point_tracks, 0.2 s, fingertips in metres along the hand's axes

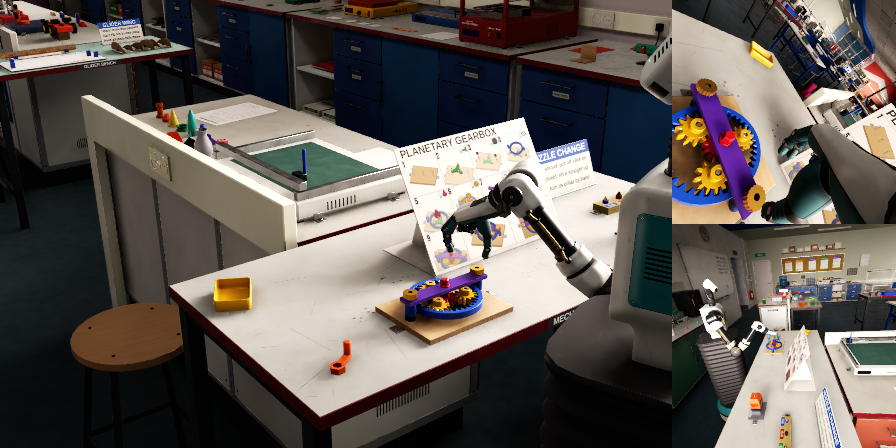R 296 56 1840, -2 86 52, -91 -22 34, 64, tips 15 4 125, 24 81 125, 6 85 126, -10 40 66, -21 39 59. Base. Camera 885, -3 -92 -38
0: (471.2, 201.8, 1.778)
1: (483.9, 252.2, 1.825)
2: (447.9, 243.4, 1.854)
3 thumb: (0.015, 0.004, 0.125)
4 index: (0.024, 0.081, 0.125)
5 middle: (0.006, 0.085, 0.126)
6 ring: (-0.010, 0.040, 0.066)
7 little: (-0.021, 0.039, 0.059)
base: (0.000, 0.000, 0.000)

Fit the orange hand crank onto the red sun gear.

0: (467.3, 198.0, 1.769)
1: (473.4, 245.4, 1.832)
2: (443.4, 236.8, 1.850)
3 thumb: (0.015, 0.013, 0.124)
4 index: (0.024, 0.077, 0.125)
5 middle: (0.006, 0.078, 0.126)
6 ring: (-0.010, 0.041, 0.065)
7 little: (-0.020, 0.038, 0.059)
